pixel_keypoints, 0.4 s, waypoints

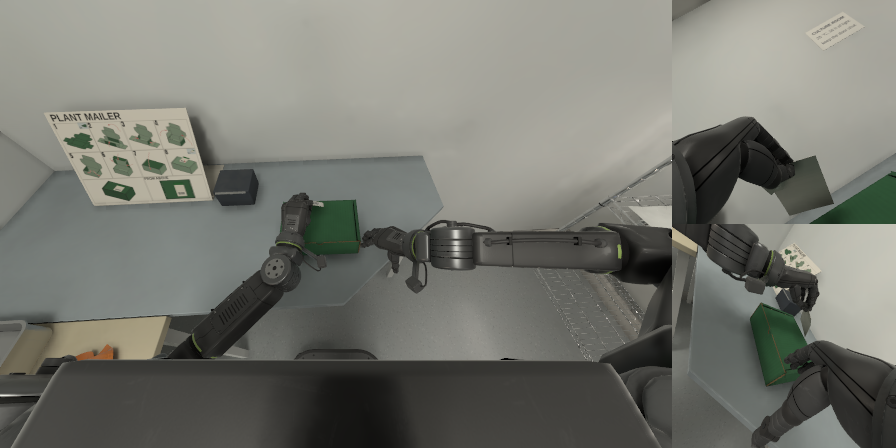R 107 79 553, -5 52 85, -72 -61 32, 81, tips 13 -11 103, 18 89 104, 3 90 105, -11 90 102, -23 85 87. L -68 -53 591, 22 -40 89, 3 91 41, 0, tips 11 -34 104, 15 -41 105, 4 -44 105, -11 -43 102, -23 -39 92. Base. Head 0 56. Camera 637, 0 -56 -83

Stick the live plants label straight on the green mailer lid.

R555511500t500501500i500500500m500500500r500500500l499503498 L467521553482498546481484542t505492498i502508497m500502499r500501500l501500499 B500500500
